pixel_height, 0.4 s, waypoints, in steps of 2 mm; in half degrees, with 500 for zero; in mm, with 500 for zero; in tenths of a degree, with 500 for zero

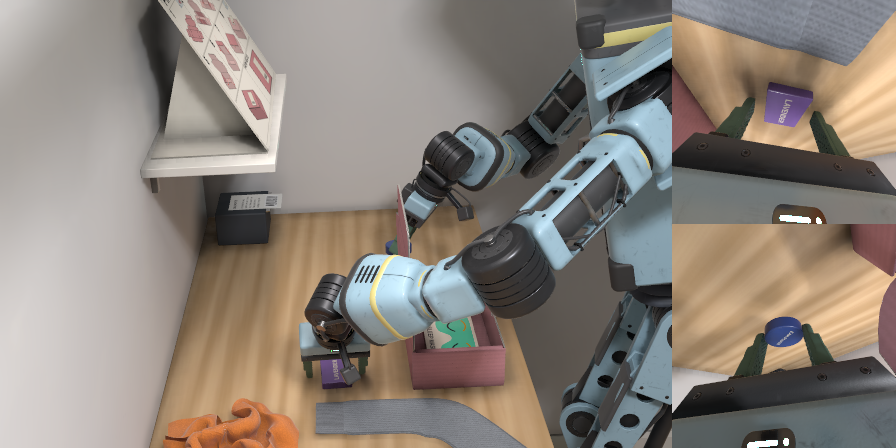R 89 850 1642, -44 89 9, -36 -9 -93, 50. L -42 918 1323, -2 88 47, -100 0 -6, 78. Base. Camera 1716, -2 44 90, 100 5 0

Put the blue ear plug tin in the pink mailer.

R436255450496465506498 L335367399
